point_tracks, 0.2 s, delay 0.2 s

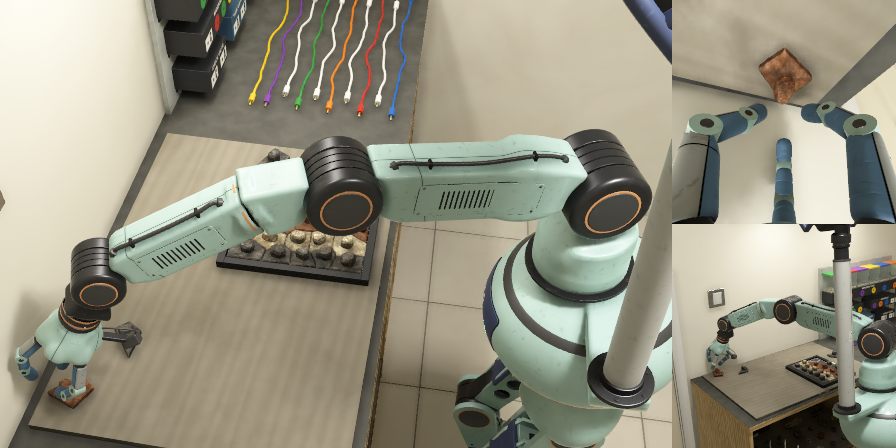R -436 232 1244, -46 66 60, -28 53 -80, 40, tips 0 -28 147, 24 14 146, -25 14 147. Base. Camera 1145, 1 -68 -73
0: (72.3, 328.7, 1.173)
1: (62.6, 360.9, 1.269)
2: (40.8, 387.6, 1.220)
3: (0.000, -0.028, 0.147)
4: (0.024, 0.014, 0.146)
5: (-0.025, 0.014, 0.147)
base: (0.000, 0.000, 0.000)

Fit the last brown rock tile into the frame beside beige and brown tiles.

0: (68.6, 330.1, 1.173)
1: (56.1, 365.8, 1.262)
2: (40.4, 385.1, 1.227)
3: (0.000, -0.017, 0.147)
4: (0.015, 0.008, 0.147)
5: (-0.015, 0.008, 0.147)
